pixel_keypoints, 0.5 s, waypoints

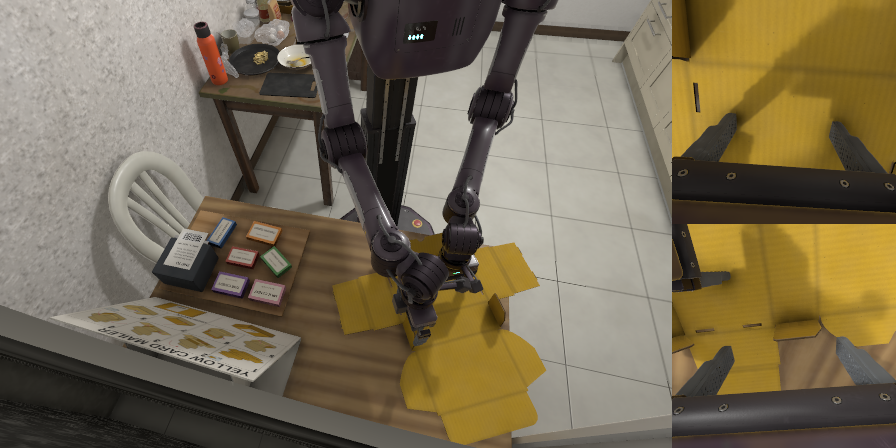R 168 208 819, 4 55 83, 21 81 -55, 110. L 287 164 944, 7 64 77, -98 20 -8, 100. Base. Camera 906, -5 -55 -83

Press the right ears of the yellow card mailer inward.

R577620556562610547580688552 L615556514584600513630586512 B500500500
